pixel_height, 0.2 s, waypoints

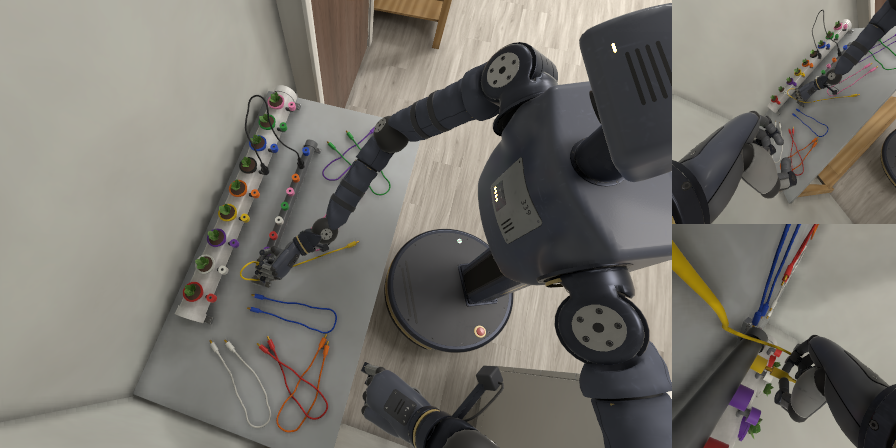R -283 1009 237, -98 17 13, -13 0 -99, 1, tips 17 35 106, 18 56 108, 7 45 63, -10 43 56, -22 41 51. L 55 704 -54, 0 100 0, 83 0 -56, 11, tips 17 -29 106, 17 -66 108, 6 -43 74, -10 -40 66, -22 -39 60. Base. Camera 1106, -5 94 33, 100 5 0

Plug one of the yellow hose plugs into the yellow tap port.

R255262091500500500499t503517490i504482488m500500500r500499500l501500500 L388384401500500500501t500500500i500500500m500500500r500500500l500500500 B500500500
